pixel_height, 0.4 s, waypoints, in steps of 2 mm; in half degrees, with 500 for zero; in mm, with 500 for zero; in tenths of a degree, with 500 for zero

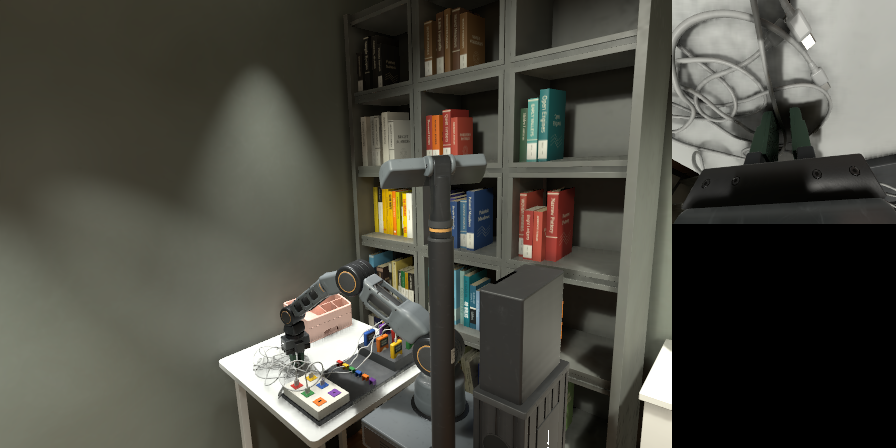R -192 748 1303, 0 100 0, 88 0 48, 18. Base. Camera 762, -1 18 98, 100 6 0

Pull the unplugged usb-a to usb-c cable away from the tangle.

R296360007500500500489 B500500500
